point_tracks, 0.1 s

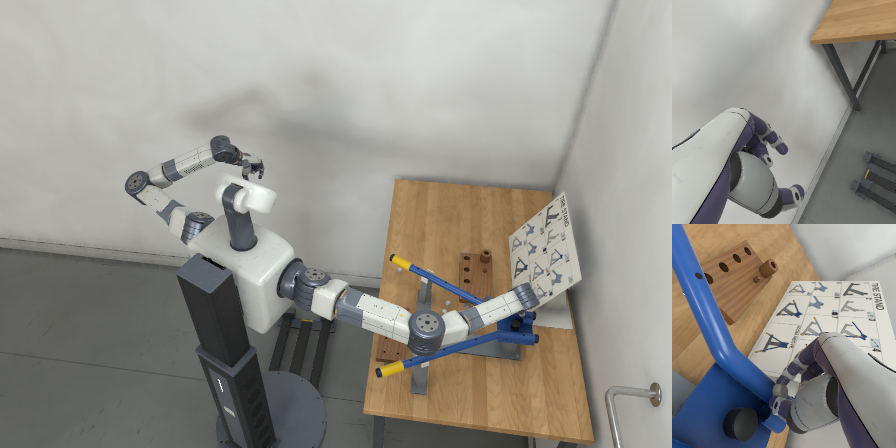R 597 278 1797, 31 71 63, 16 -69 70, 3, tips 14 34 123, 16 60 125, 7 44 63, -10 43 56, -22 42 51. L -308 -168 2114, 3 72 70, -68 52 -51, 24, tips 15 -19 124, 15 -74 125, 6 -43 74, -10 -40 66, -21 -39 60. Base. Camera 2425, -3 -72 -70
0: (517.0, 285.7, 1.721)
1: (521.1, 312.5, 1.789)
2: (520.6, 306.8, 1.805)
3: (0.014, 0.034, 0.123)
4: (0.016, 0.060, 0.125)
5: (0.007, 0.044, 0.063)
6: (-0.010, 0.043, 0.056)
7: (-0.022, 0.042, 0.051)
10: (249.2, 153.0, 2.031)
11: (249.1, 181.4, 2.103)
12: (257.9, 175.8, 2.125)
13: (0.015, -0.019, 0.124)
14: (0.015, -0.074, 0.125)
15: (0.006, -0.043, 0.074)
16: (-0.010, -0.040, 0.066)
17: (-0.021, -0.039, 0.060)
base: (0.000, 0.000, 0.000)

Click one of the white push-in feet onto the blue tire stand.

0: (517.6, 285.0, 1.720)
1: (521.4, 311.7, 1.788)
2: (520.9, 306.8, 1.802)
3: (0.021, 0.071, 0.103)
4: (0.024, 0.022, 0.103)
7: (-0.021, 0.042, 0.051)
10: (249.9, 152.9, 2.030)
11: (249.6, 181.3, 2.102)
12: (258.4, 175.6, 2.125)
13: (0.015, -0.020, 0.124)
14: (0.015, -0.074, 0.126)
15: (0.006, -0.044, 0.074)
17: (-0.021, -0.039, 0.059)
